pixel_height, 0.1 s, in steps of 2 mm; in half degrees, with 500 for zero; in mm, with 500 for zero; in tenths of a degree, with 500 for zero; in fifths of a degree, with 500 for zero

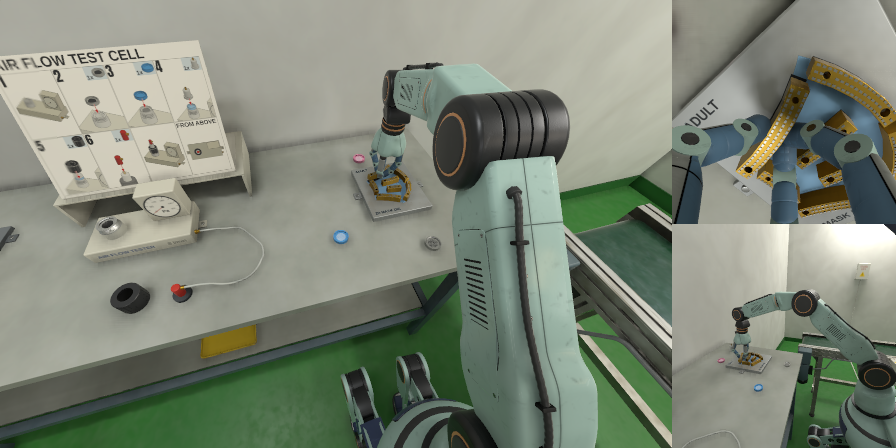R 142 502 590, -2 100 3, 58 4 -82, 6, tips 0 -19 146, 6 4 145, -6 4 146. Base. Head -14 52. Camera 1364, 0 79 62, 100 0 0

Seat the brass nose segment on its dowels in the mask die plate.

R381173428500500500498t500513493i484490489m516490489 B500500500 E499499
